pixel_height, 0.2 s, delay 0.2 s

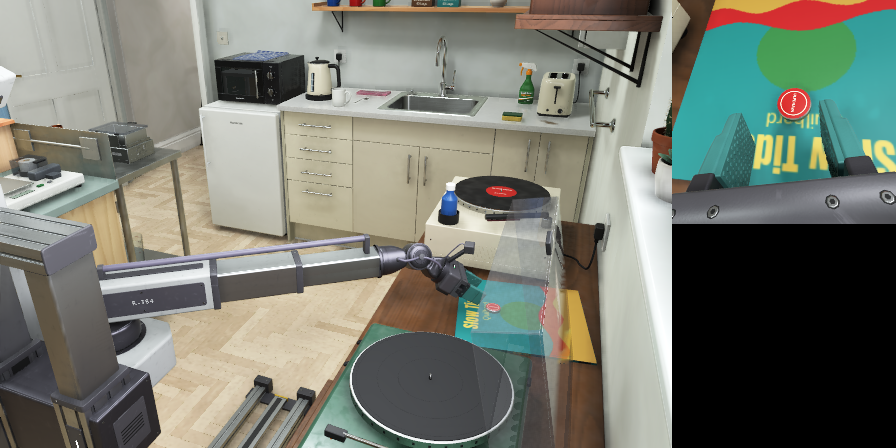R 348 743 1192, 86 51 -6, -8 1 -100, 56. Base. Camera 803, -1 42 91, 100 2 0

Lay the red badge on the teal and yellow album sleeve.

R454282075499500489500 B500500500
